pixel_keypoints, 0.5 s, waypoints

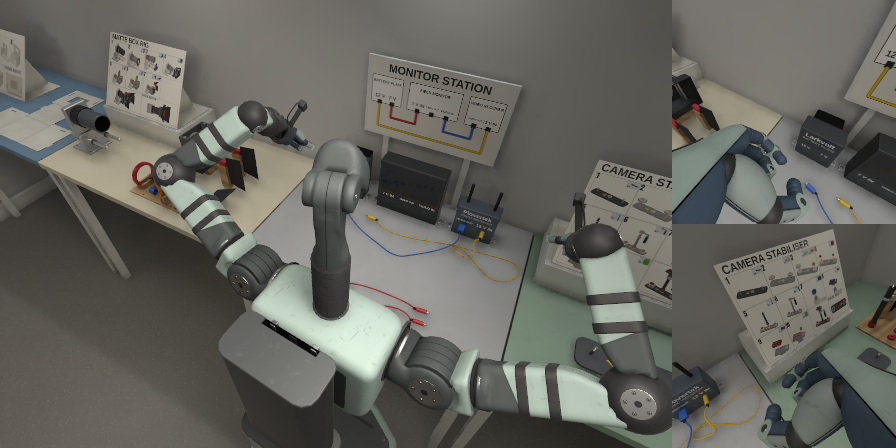R 493 40 869, -28 -3 96, 93 22 28, 13, tips 14 21 91, 14 57 92, 5 37 62, -9 34 55. L -66 -220 1114, 74 43 52, 37 39 -85, 11, tips 15 -23 91, 15 -56 92, 5 -37 62, -8 -33 56. Base. Camera 955, 1 -70 -71

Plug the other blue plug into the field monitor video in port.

R769532501711522500725527502t500500500i500500500m500500500r500500500 L442349501479386497474382504t500500500i500500500m500501500r500500500 B496565578
